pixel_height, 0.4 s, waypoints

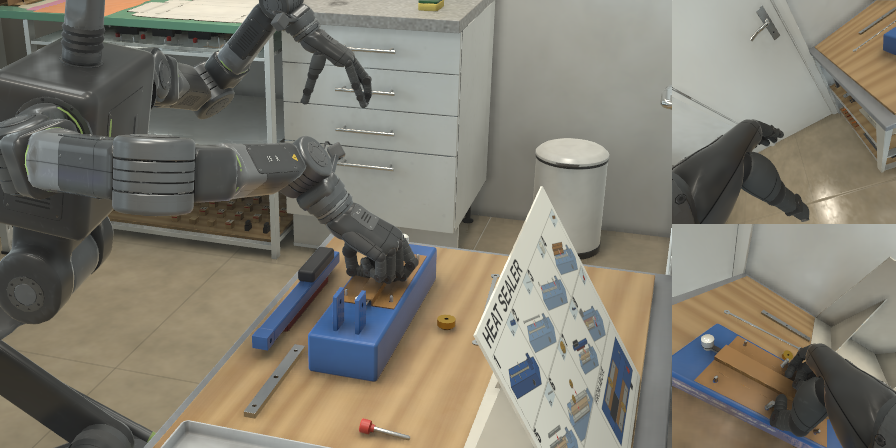R 61 681 1398, 7 98 16, 94 -2 -33, 15, tips 17 26 106, 17 68 108, 6 43 74, -9 40 66, -22 39 59. L -8 559 1965, 0 100 0, -98 0 17, 96, tips 15 12 123, 21 -106 124, 4 -106 125, -13 -107 122, -28 -104 102. Base. Camera 753, 0 39 92, 100 1 0

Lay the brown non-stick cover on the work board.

R380283068500500500494t501505498i501492498m500500499r500500499l500500500 L333099195 B500500500
